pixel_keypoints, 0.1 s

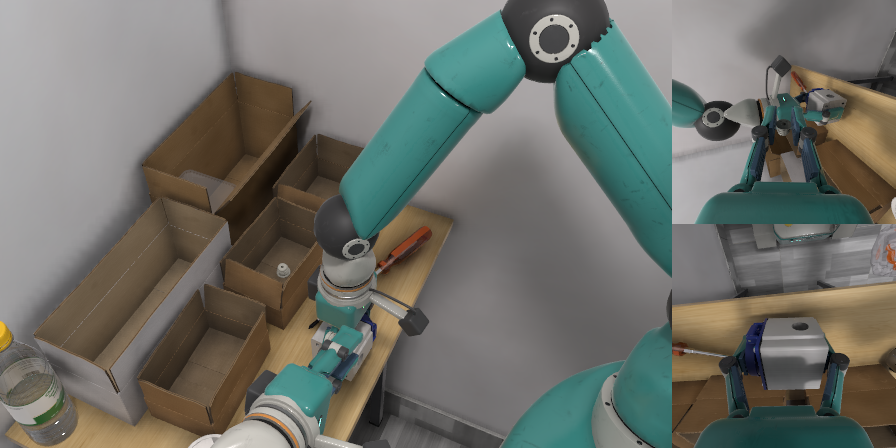R 14 162 911, 1 68 73, -48 64 -59, 71. L 10 137 739, 45 -38 81, -15 86 49, 19. Camera 823, -1 -68 -74

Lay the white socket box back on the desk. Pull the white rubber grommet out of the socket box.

R511612516519668503502711529 L453787500507697494510676506
